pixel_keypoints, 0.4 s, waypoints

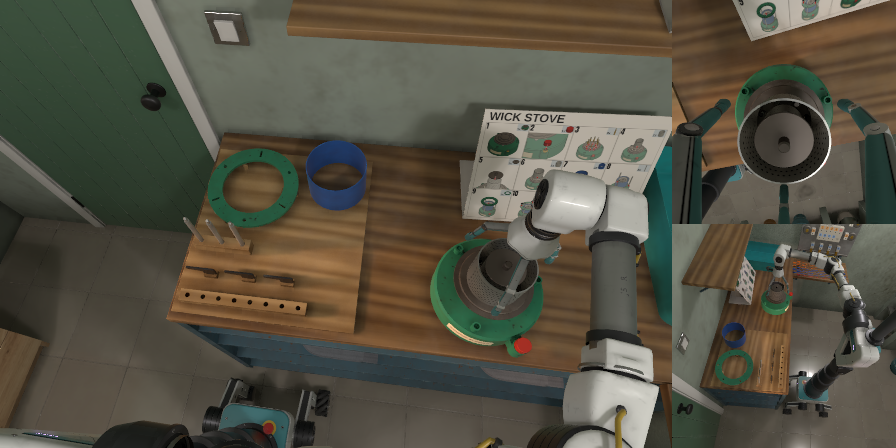R 352 93 885, 4 45 89, 64 67 -37, 175, tips 0 -97 199, 84 48 199, -84 48 199. Base. Camera 1893, -4 -45 -89

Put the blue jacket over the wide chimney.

R690514442632503451709606446t500500500i500500500m500500500 B500500500
